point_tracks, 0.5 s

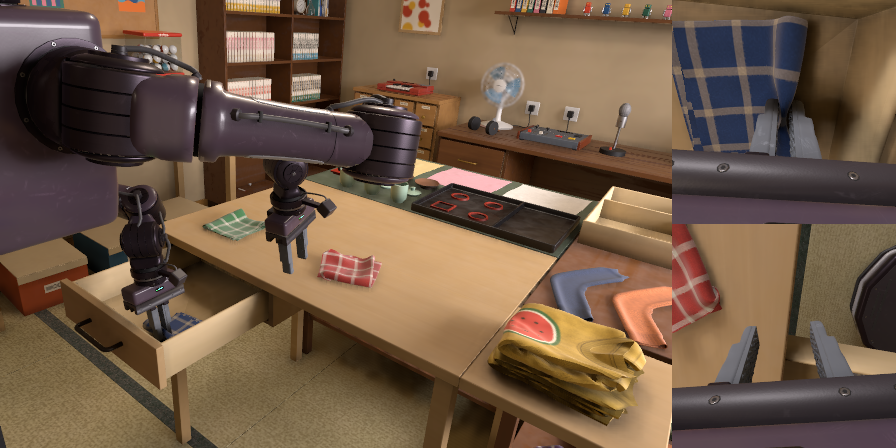R -83 73 989, 4 85 52, -45 48 -75, 45. L -365 226 1023, 7 94 34, -60 31 -74, 10. Base. Camera 1332, 6 -92 -39
0: (288.9, 207.6, 0.926)
1: (302.4, 250.6, 1.013)
2: (285.7, 267.8, 0.964)
10: (150.4, 279.1, 0.983)
11: (155.2, 333.9, 1.012)
12: (167.5, 327.3, 1.034)
base: (0.000, 0.000, 0.000)

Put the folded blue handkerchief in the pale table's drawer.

0: (288.8, 207.5, 0.927)
1: (302.3, 250.6, 1.013)
2: (285.7, 267.8, 0.964)
10: (149.0, 279.7, 0.980)
11: (150.2, 336.6, 1.003)
12: (169.5, 326.2, 1.037)
